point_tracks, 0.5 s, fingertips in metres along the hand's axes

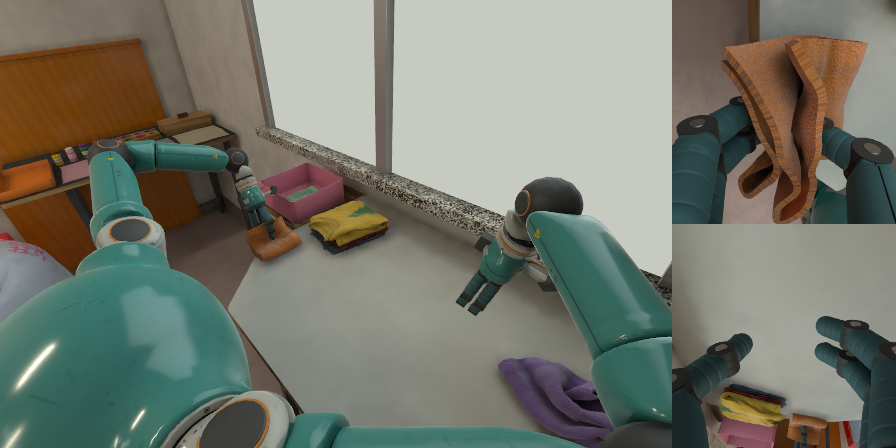R 258 120 615, -5 61 79, -64 59 -50, 49, tips 0 -34 145, 12 33 147, -12 33 147. L -196 32 997, 39 91 15, 51 -8 -85, 7, tips 0 13 145, 12 -11 146, -12 -11 146. Base. Camera 598, -8 -83 -56
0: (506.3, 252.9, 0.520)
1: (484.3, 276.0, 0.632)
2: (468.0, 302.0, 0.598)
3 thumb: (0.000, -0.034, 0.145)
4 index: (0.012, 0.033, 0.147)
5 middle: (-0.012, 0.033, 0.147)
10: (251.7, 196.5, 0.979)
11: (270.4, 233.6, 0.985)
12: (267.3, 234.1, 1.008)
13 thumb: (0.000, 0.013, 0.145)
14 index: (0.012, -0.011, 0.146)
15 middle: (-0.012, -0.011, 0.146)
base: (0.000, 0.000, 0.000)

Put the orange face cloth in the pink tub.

0: (506.3, 252.9, 0.520)
1: (484.3, 276.0, 0.632)
2: (467.9, 302.1, 0.597)
4 index: (0.012, 0.032, 0.147)
5 middle: (-0.012, 0.032, 0.147)
10: (252.0, 191.5, 0.958)
11: (269.8, 229.8, 0.976)
12: (267.3, 229.7, 0.993)
13 thumb: (0.000, 0.004, 0.140)
14 index: (0.012, -0.003, 0.143)
15 middle: (-0.012, -0.004, 0.144)
